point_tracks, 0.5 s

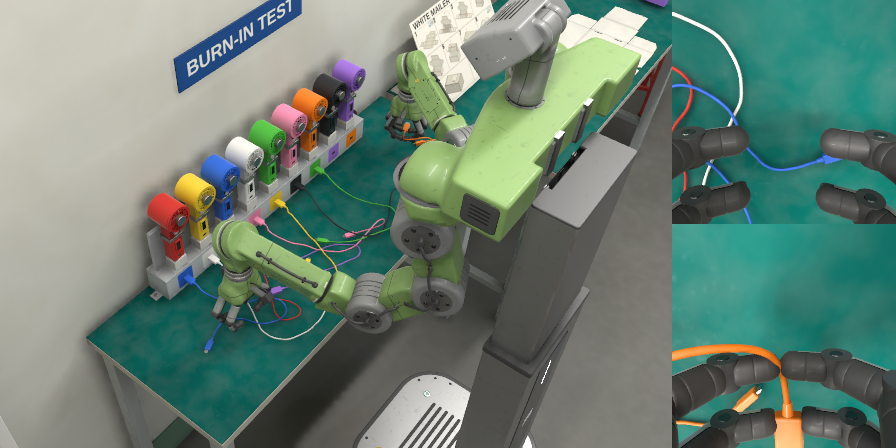R 198 -253 2253, -2 65 76, -95 -25 19, 0, tips 18 -9 130, 18 6 130, -18 16 130, -18 -12 129. L -210 204 1749, -3 68 73, -61 57 -55, 38, tips 18 27 131, 18 -27 131, -18 -27 130, -18 27 130. Base. Camera 1531, 3 -68 -73
0: (406.9, 104.1, 2.162)
1: (406.6, 136.7, 2.251)
2: (399.9, 135.1, 2.255)
3: (0.018, -0.009, 0.130)
4: (0.018, 0.006, 0.130)
5: (-0.018, 0.016, 0.130)
6: (-0.018, -0.012, 0.129)
10: (238.7, 280.0, 1.661)
11: (233.1, 321.6, 1.732)
12: (250.6, 305.3, 1.765)
13: (0.018, 0.027, 0.131)
14: (0.018, -0.027, 0.131)
15: (-0.018, -0.027, 0.130)
16: (-0.018, 0.027, 0.130)
base: (0.000, 0.000, 0.000)

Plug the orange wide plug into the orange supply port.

0: (404.4, 118.4, 2.124)
1: (400.7, 146.5, 2.224)
2: (394.7, 148.6, 2.217)
3: (0.018, -0.002, 0.126)
4: (0.018, -0.006, 0.123)
5: (-0.018, 0.006, 0.125)
6: (-0.018, -0.003, 0.125)
10: (238.7, 280.1, 1.661)
11: (233.1, 321.7, 1.732)
12: (250.6, 305.3, 1.765)
13: (0.019, 0.028, 0.131)
15: (-0.018, -0.028, 0.130)
16: (-0.018, 0.028, 0.130)
